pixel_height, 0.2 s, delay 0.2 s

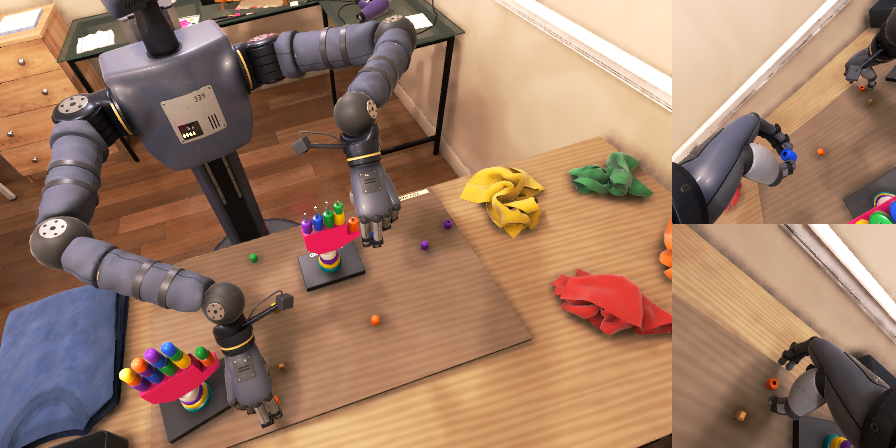R -205 758 200, 2 100 -5, 29 -5 -95, 49, tips 15 15 124, 24 79 126, 6 79 125, -10 40 66, -22 39 60. L 4 567 431, 2 100 -6, -20 6 98, 12, tips 15 -33 124, 23 -60 125, 7 -59 125, -10 -42 56, -22 -41 51. Base. Camera 811, -8 77 63, 99 10 0

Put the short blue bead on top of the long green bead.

R269395052500500500501t500500500i500500500m500501500r500500500l500500499 L341193306501500500488t501486496i499508497m499506497r500500500l500500500
